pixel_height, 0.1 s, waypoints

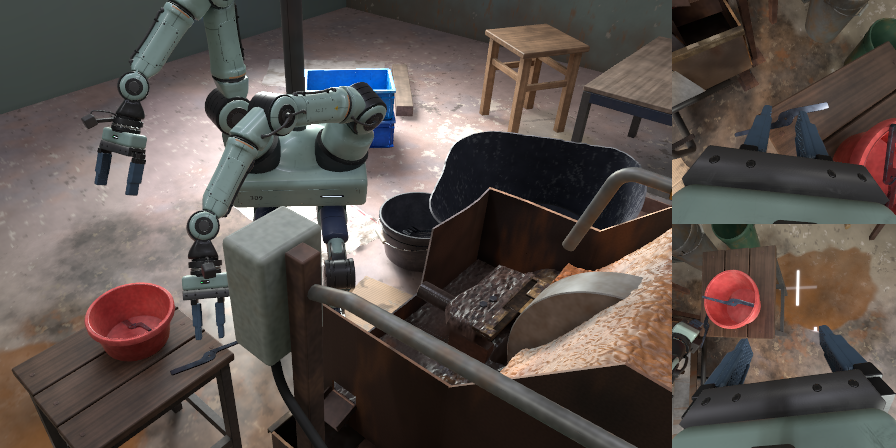R -501 714 1170, -22 87 -45, -84 7 53, 94. L -267 913 901, 7 79 -61, -99 0 -12, 35. Camera 1007, 0 58 82, 100 0 0

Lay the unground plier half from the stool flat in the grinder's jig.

R116184292500499499500 L207344068500501500500
